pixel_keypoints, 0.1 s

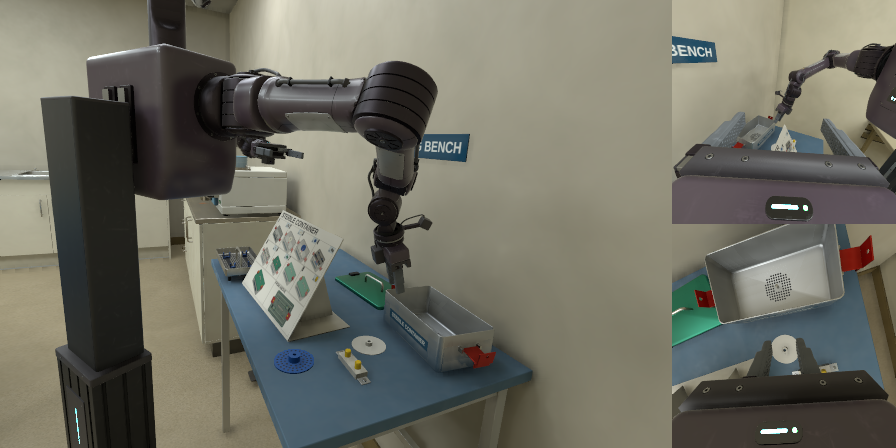R 148 146 872, 19 89 42, 23 38 -90, 34. L -161 -222 1135, 68 27 -69, -73 7 -68, 110. Base. Camera 506, 6 -97 -22

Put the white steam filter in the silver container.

R537536532541593518546609516 L429388500431393500465397500 B500500500
